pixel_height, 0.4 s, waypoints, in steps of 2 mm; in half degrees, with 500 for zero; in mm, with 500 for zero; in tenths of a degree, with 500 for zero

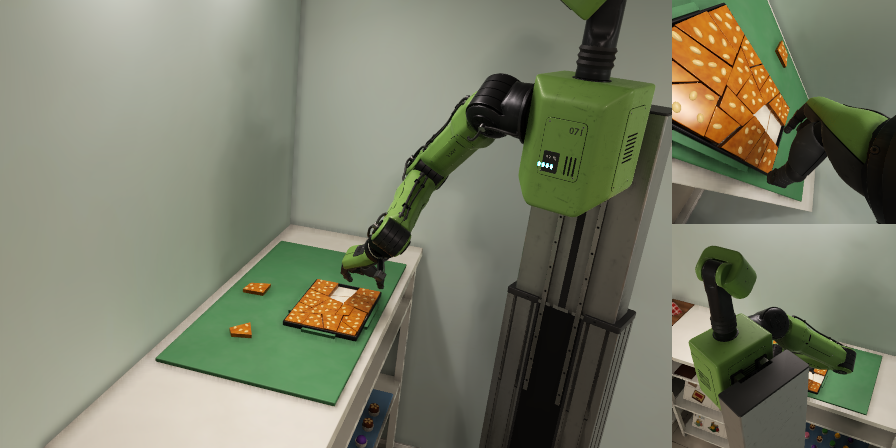R 120 696 1432, 30 83 48, -88 5 47, 46, tips 14 5 124, 15 88 126, 6 43 71, -10 41 63. Base. Camera 1618, 3 36 93, 100 -7 0

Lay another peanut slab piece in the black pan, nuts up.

R364280461500500500501t501500500i500500500m500500503r500499503 B500500500
